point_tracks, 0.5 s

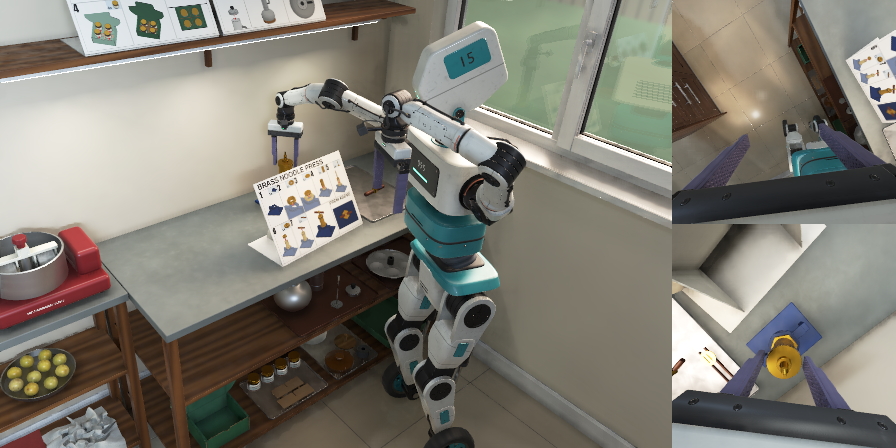R -200 -244 2361, -5 85 52, -99 -11 9, 70. L 138 -75 1602, -5 85 53, -33 -51 79, 128. Base. Camera 1222, 5 -85 -52
0: (284.5, 133.0, 2.298)
1: (295.6, 162.4, 2.357)
2: (273.2, 160.1, 2.365)
10: (390.6, 154.2, 1.539)
11: (375.8, 182.3, 1.661)
12: (397.6, 208.5, 1.543)
base: (0.000, 0.000, 0.000)

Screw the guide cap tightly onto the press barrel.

0: (284.5, 133.0, 2.298)
1: (290.4, 160.4, 2.370)
2: (278.4, 162.1, 2.352)
10: (390.7, 154.0, 1.539)
11: (375.8, 182.2, 1.661)
12: (397.7, 208.3, 1.543)
